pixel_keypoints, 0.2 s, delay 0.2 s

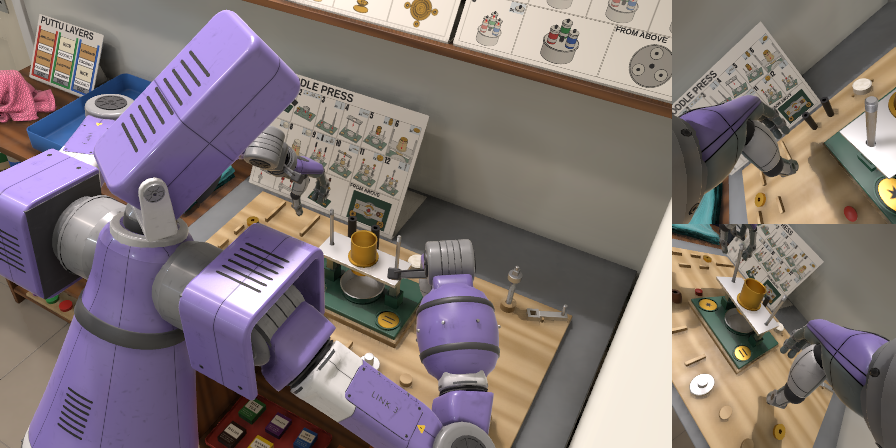R 167 137 1250, 0 76 65, 11 -65 75, 66, tips 15 6 124, 24 87 125, 7 87 125, -10 40 66. L -59 -45 1492, -1 76 65, -63 50 -59, 44, tips 15 -17 124, 24 -76 125, 7 -77 125, -10 -40 66. Base. Camera 1100, 1 -76 -65

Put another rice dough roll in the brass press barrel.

R595496557592593554586542554t500500500m500499500r500500499 L471399500461479499482456501t500500500i500500500m500500500r500500499 B500500500
